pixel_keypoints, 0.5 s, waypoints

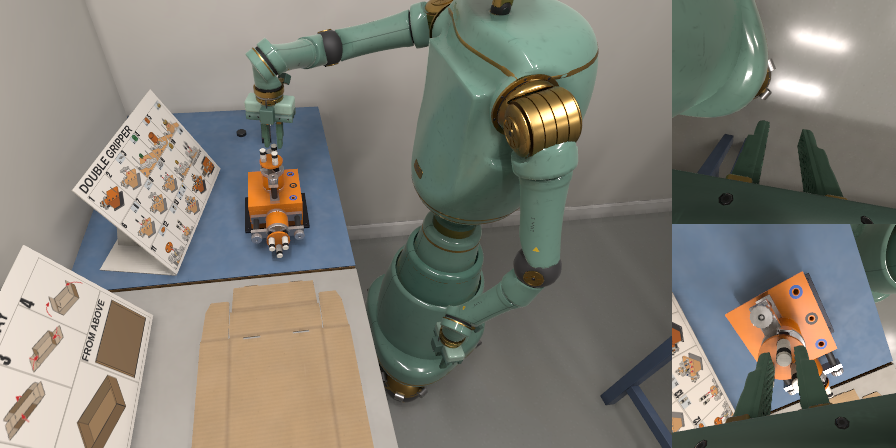R -158 -207 1057, -3 71 70, 99 10 -5, 22. L 313 400 1241, -3 70 71, 14 71 -69, 30. Base. Camera 1638, 3 -70 -71

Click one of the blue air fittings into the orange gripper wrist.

R430288568425350563442352562 L613669500 B500500500
